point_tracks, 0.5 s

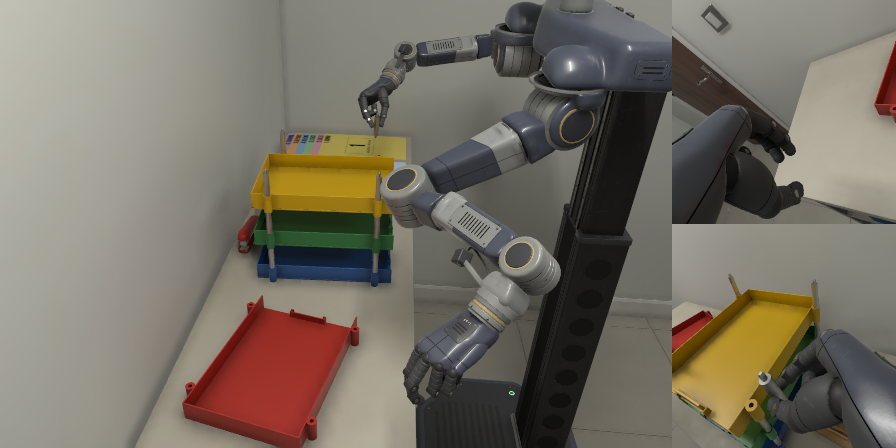R 110 -278 1537, 11 96 -26, -99 8 -11, 2, tips 15 35 125, 16 59 126, 7 44 64, -10 43 57, -22 42 52. L 139 248 841, -15 89 43, 86 -10 50, 28, tips 15 -25 125, 24 -68 126, 7 -69 125, -10 -41 66, -22 -39 60. Base. Camera 868, 0 -86 -52
0: (369.9, 82.3, 1.568)
1: (379.1, 121.2, 1.538)
2: (371.3, 121.7, 1.536)
3: (0.015, 0.035, 0.125)
4: (0.016, 0.059, 0.126)
5: (0.007, 0.044, 0.064)
6: (-0.010, 0.043, 0.057)
7: (-0.022, 0.042, 0.052)
10: (446.9, 323.7, 0.790)
11: (440.1, 384.7, 0.854)
12: (415.3, 392.6, 0.829)
13: (0.015, -0.025, 0.125)
14: (0.024, -0.068, 0.126)
15: (0.007, -0.069, 0.125)
16: (-0.010, -0.041, 0.066)
17: (-0.022, -0.039, 0.060)
base: (0.000, 0.000, 0.000)

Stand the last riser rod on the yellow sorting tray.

0: (367.7, 97.7, 1.550)
1: (381.2, 131.7, 1.497)
2: (374.0, 132.4, 1.493)
3: (0.016, 0.041, 0.123)
4: (0.016, 0.053, 0.124)
5: (0.007, 0.044, 0.067)
6: (-0.010, 0.042, 0.060)
7: (-0.021, 0.040, 0.054)
10: (446.7, 324.2, 0.790)
11: (439.9, 385.1, 0.853)
12: (415.3, 392.9, 0.830)
13: (0.015, -0.026, 0.124)
17: (-0.021, -0.039, 0.060)
